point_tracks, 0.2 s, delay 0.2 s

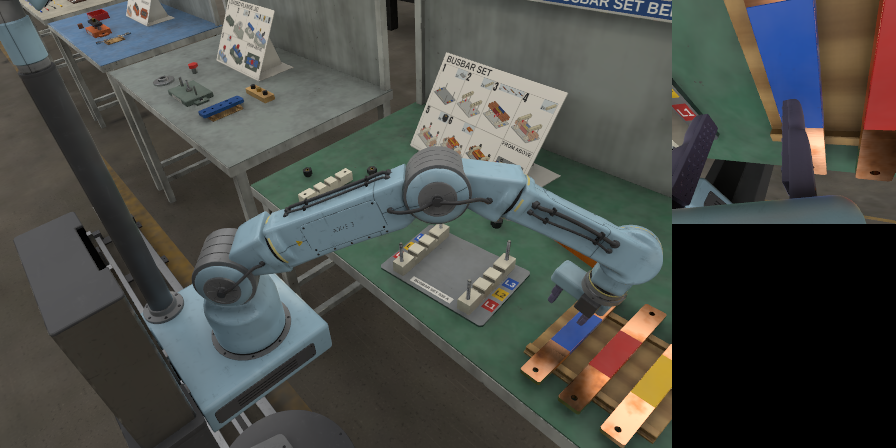R 459 174 898, -2 66 75, 64 59 -50, 52. Camera 824, -12 -77 -63
0: (608.3, 279.5, 0.808)
1: (562.8, 303.0, 0.916)
2: (596.9, 329.2, 0.881)

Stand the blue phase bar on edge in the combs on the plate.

0: (630.3, 295.4, 0.791)
1: (579.7, 314.5, 0.901)
2: (614.0, 342.8, 0.867)
